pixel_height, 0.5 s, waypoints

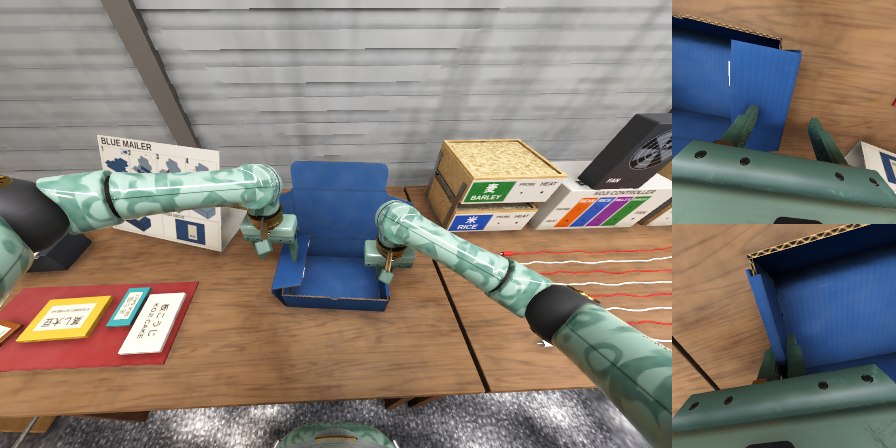R 124 526 320, 1 100 3, -100 0 6, 10. L -143 454 334, 0 100 0, -100 0 8, 70. Base. Head 0 46. Camera 566, 0 72 69, 100 0 0

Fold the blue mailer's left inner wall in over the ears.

R381274040500500500499 L287260091500498500501 B500500500
